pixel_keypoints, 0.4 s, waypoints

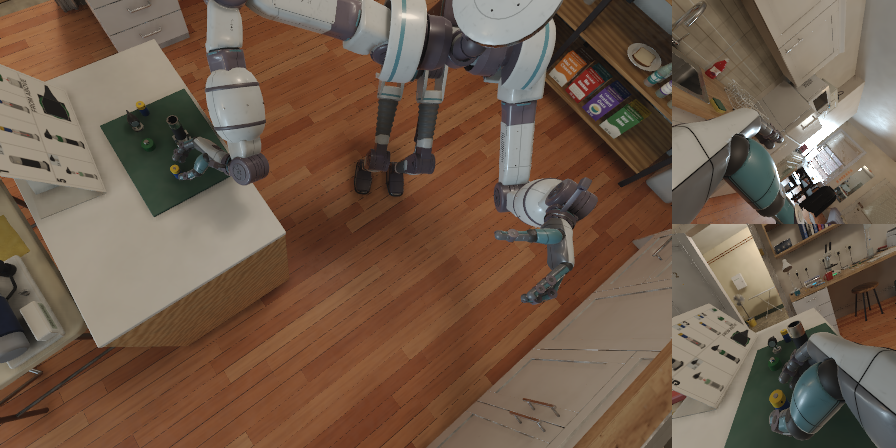R -474 -177 1077, -85 39 36, -31 -91 28, 44, tips 21 26 153, 30 90 154, 6 90 154. L 398 88 771, -96 24 -14, -27 -88 39, 119, tips 21 13 152, 30 -130 154, 6 -130 154. Base. Camera 1070, 11 -32 -94

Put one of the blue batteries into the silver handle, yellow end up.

R369390507343429508340406505t500501500i500500500m500500500 L726538500 B500500500
